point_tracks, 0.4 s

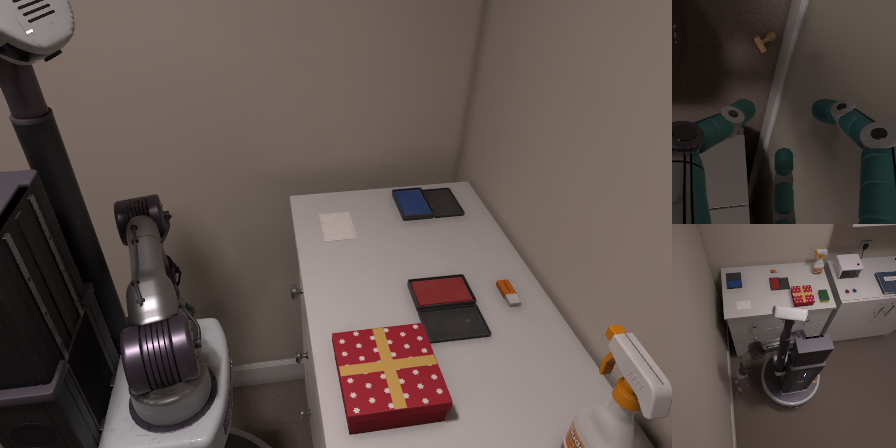R -426 262 1325, -9 64 76, 12 -75 65, 46, tips 0 -30 124, 26 15 123, -26 15 123. Camera 1456, 0 -81 -59
0: (167.3, 297.7, 1.234)
1: (170.8, 332.8, 1.304)
2: (178.8, 310.9, 1.347)
3: (0.000, -0.030, 0.124)
4: (0.026, 0.015, 0.123)
5: (-0.026, 0.015, 0.123)

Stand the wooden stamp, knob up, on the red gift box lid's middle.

0: (170.6, 309.8, 1.259)
1: (173.8, 343.5, 1.329)
2: (181.7, 321.7, 1.372)
3: (0.000, -0.029, 0.123)
4: (0.025, 0.014, 0.124)
